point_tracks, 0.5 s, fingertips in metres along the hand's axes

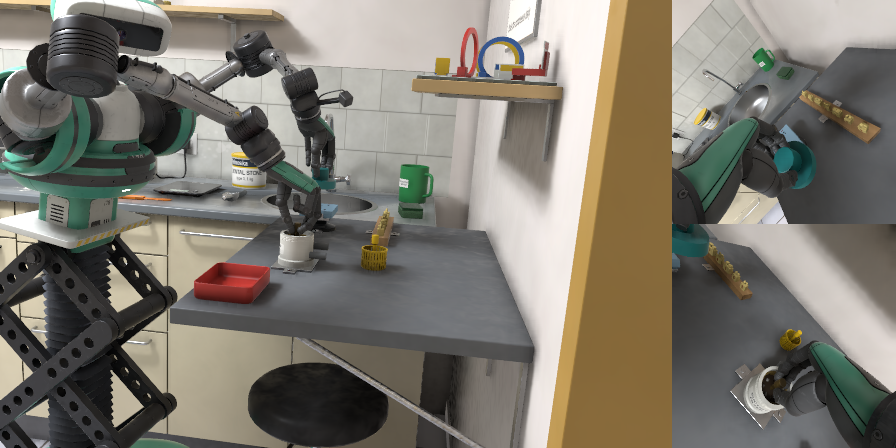R -75 5 1234, -5 97 22, 99 2 16, 6, tips 15 34 124, 23 57 125, 6 52 124, -10 40 59, -21 40 54. L -35 -125 1462, -6 98 20, -38 17 -91, 32, tips 15 -24 124, 21 -72 125, 4 -71 126, -12 -65 122, -28 -67 109. Base. Camera 348, 6 -98 -21
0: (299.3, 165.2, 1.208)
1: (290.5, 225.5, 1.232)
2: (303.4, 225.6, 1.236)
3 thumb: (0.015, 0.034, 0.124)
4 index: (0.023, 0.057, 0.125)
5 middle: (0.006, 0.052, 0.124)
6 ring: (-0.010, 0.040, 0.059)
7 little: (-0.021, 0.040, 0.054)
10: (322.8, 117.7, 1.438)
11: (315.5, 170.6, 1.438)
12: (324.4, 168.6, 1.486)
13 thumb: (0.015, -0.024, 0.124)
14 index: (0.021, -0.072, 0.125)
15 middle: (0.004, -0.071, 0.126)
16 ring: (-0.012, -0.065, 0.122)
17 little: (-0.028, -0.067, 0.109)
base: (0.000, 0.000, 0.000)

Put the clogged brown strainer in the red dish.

0: (300.0, 143.7, 1.199)
1: (292.5, 204.9, 1.224)
2: (302.7, 205.1, 1.227)
3 thumb: (0.016, 0.042, 0.122)
4 index: (0.023, 0.053, 0.124)
5 middle: (0.006, 0.049, 0.123)
6 ring: (-0.011, 0.042, 0.056)
7 little: (-0.021, 0.041, 0.051)
10: (322.8, 117.6, 1.437)
11: (316.8, 170.2, 1.445)
12: (323.1, 168.8, 1.479)
13 thumb: (0.016, -0.049, 0.116)
14 index: (0.020, -0.055, 0.121)
15 middle: (0.005, -0.062, 0.123)
